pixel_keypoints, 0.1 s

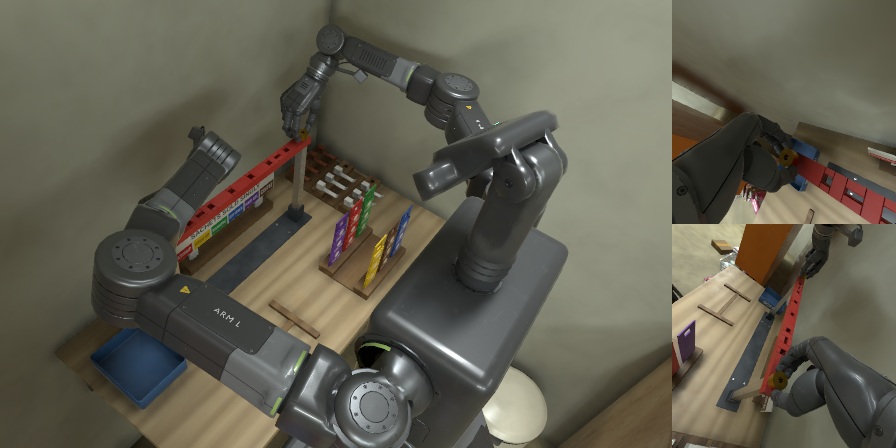R -84 -224 1277, -11 65 75, -68 50 -54, 23, tips 14 26 124, 24 66 126, 7 64 125, -10 40 66, -21 39 60. L -333 19 1023, -11 66 74, 95 -15 27, 23, tips 15 -26 124, 24 -64 126, 6 -64 126, -10 -40 66, -22 -39 59. Base. Camera 1127, 11 -66 -74

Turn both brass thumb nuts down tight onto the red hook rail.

R469300499470361493460363505t502517495i499491497m499493496r500500497l500500497 L320449500335516493323512506t501490497i499503498m500503498r500500497l501500497 B500500500
